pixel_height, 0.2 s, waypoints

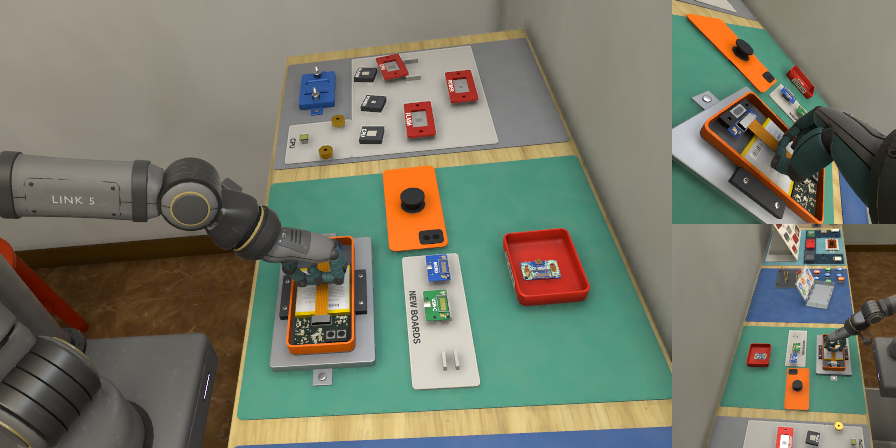R -99 582 481, 4 100 0, 100 -4 -3, 0, tips 14 33 91, 16 43 92, 6 36 62. Camera 611, -10 70 71, 99 14 0

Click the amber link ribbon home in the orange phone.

R321287023500499501501t501502498i501497498m500500499
